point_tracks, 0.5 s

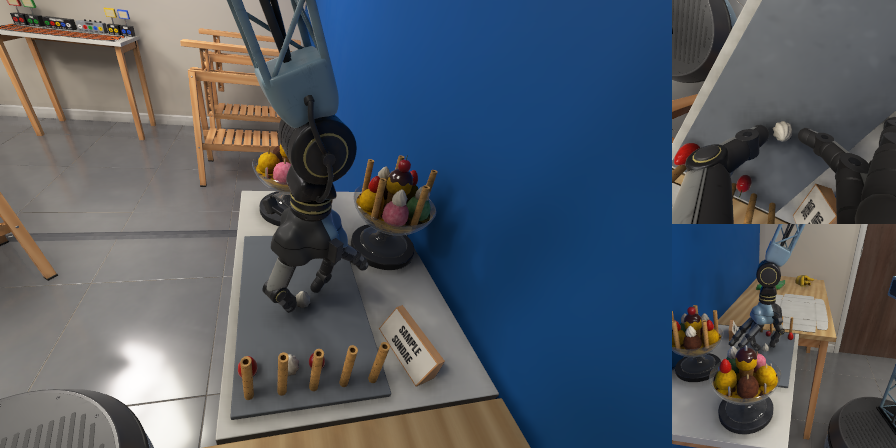R -57 120 543, -11 80 59, 69 -36 62, 39, tips 0 -33 176, 30 125 157, 0 30 178, -30 124 157. Camera 462, 12 -80 -59
0: (307.2, 238.3, 0.472)
1: (290.2, 298.6, 0.524)
2: (315.3, 282.1, 0.561)
3: (0.000, -0.033, 0.176)
4: (0.030, 0.125, 0.157)
5: (0.000, 0.030, 0.178)
6: (-0.030, 0.124, 0.157)

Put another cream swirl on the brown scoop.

0: (306.2, 241.0, 0.475)
1: (293.4, 298.4, 0.533)
2: (311.7, 286.2, 0.559)
3: (0.000, -0.024, 0.176)
5: (0.000, 0.021, 0.178)
